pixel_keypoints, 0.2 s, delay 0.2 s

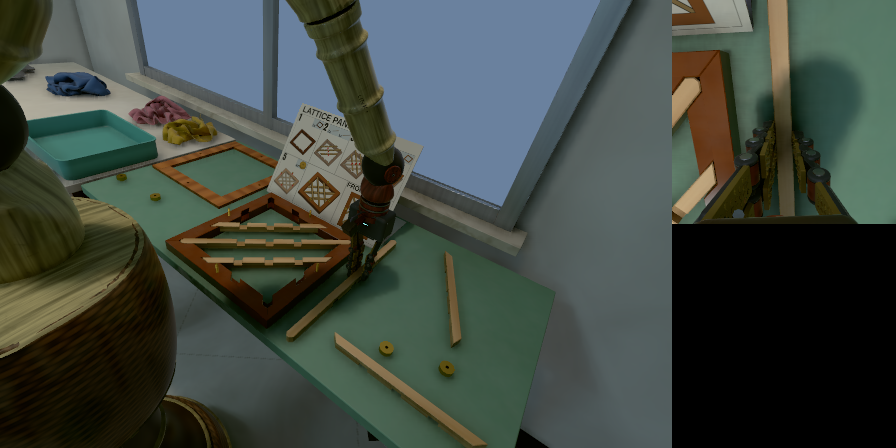R 58 111 805, -12 81 57, 79 43 -44, 18. Base. Camera 567, 12 -81 -57

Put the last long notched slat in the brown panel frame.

R533497483520553482529563487 B500500500
